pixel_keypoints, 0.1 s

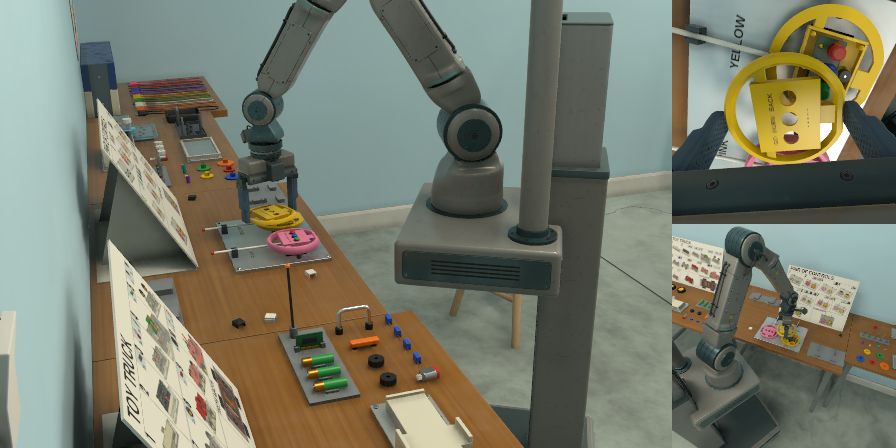R -140 -28 1741, 3 93 37, 81 -23 53, 103. Base. Camera 674, -3 -93 -37

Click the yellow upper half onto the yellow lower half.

R436389519414476528463464511
